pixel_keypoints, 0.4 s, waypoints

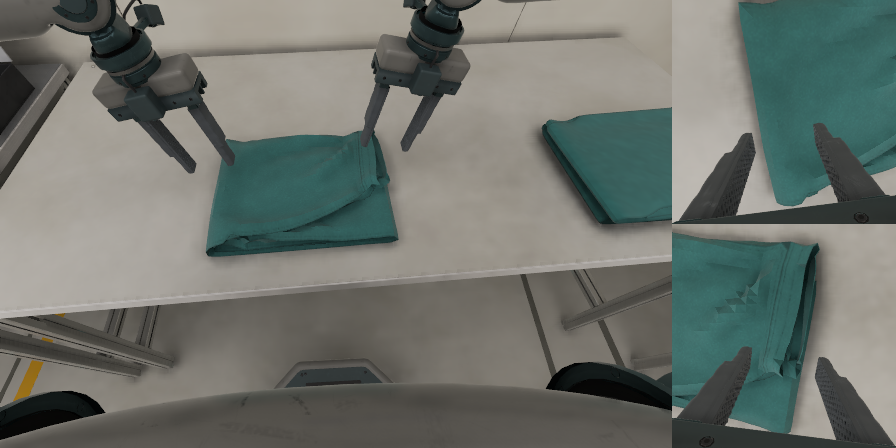R 93 -154 552, -21 54 82, 98 5 21, 69. L -224 -112 526, 19 52 83, 98 -16 -13, 63. Base. Head -3 57. Camera 493, 0 -54 -84

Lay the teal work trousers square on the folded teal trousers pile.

R567321579522396567562403564 L337356580400423564362436566 B500500500 E499500
